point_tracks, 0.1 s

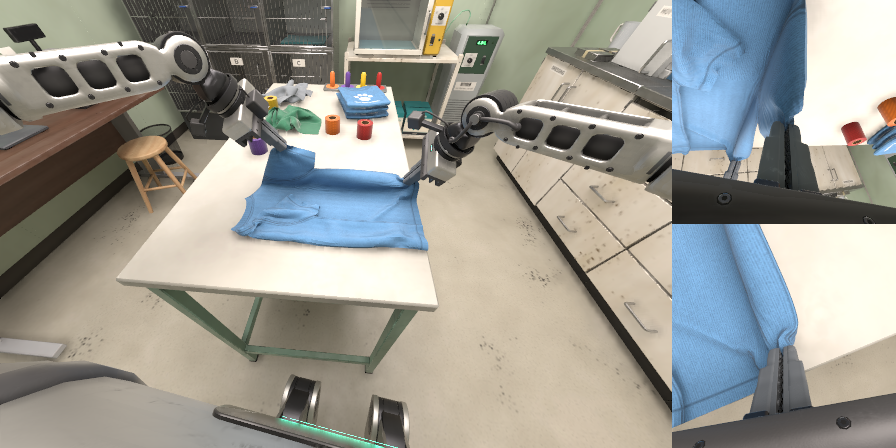R 179 -110 544, -31 31 90, 20 -90 39, 2. L -126 -181 503, 50 31 81, -8 -91 40, 2. Base. Head 11 49. Camera 1236, 0 -66 -75
0: (445.9, 147.1, 0.437)
1: (408.2, 181.4, 0.540)
2: (408.8, 173.9, 0.549)
10: (232.4, 102.8, 0.406)
11: (279.0, 138.8, 0.508)
12: (278.8, 146.5, 0.499)
base: (0.000, 0.000, 0.000)
head: (0.200, 0.849)

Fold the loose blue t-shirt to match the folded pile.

0: (449.0, 150.9, 0.430)
1: (409.5, 183.9, 0.534)
2: (409.3, 176.5, 0.541)
10: (226.2, 106.9, 0.390)
11: (276.6, 143.4, 0.489)
12: (275.7, 150.9, 0.482)
